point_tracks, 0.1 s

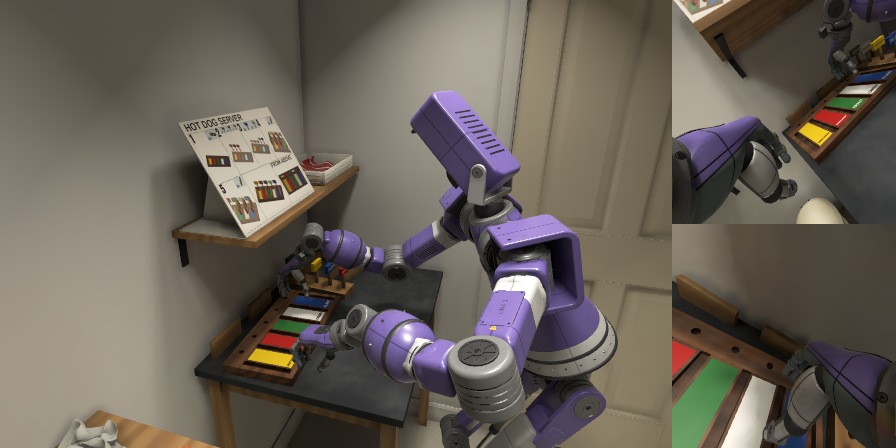R -137 232 1426, 18 95 26, -87 3 49, 73, tips 15 3 124, 21 90 125, 4 90 125, -13 91 122. L -53 326 1009, -20 86 47, 82 41 -41, 25, tips 15 -27 124, 21 -67 125, 4 -67 126, -13 -67 122. Base. Camera 792, -2 -94 -34
0: (286.6, 259.2, 1.395)
1: (305.7, 293.2, 1.404)
2: (282.8, 291.8, 1.449)
3: (0.015, 0.003, 0.124)
4: (0.021, 0.090, 0.125)
5: (0.004, 0.090, 0.125)
6: (-0.013, 0.091, 0.122)
10: (321.9, 322.6, 0.953)
11: (320.3, 366.1, 1.000)
12: (305.1, 355.9, 1.018)
13: (0.015, -0.027, 0.124)
14: (0.021, -0.067, 0.125)
15: (0.004, -0.067, 0.126)
16: (-0.013, -0.067, 0.122)
base: (0.000, 0.000, 0.000)

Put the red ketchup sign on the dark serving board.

0: (286.7, 259.2, 1.395)
1: (305.7, 293.2, 1.404)
2: (282.8, 291.7, 1.449)
10: (321.9, 322.7, 0.953)
11: (320.3, 366.1, 1.000)
12: (305.1, 355.8, 1.018)
14: (0.021, -0.066, 0.125)
15: (0.004, -0.066, 0.125)
base: (0.002, 0.000, 0.011)
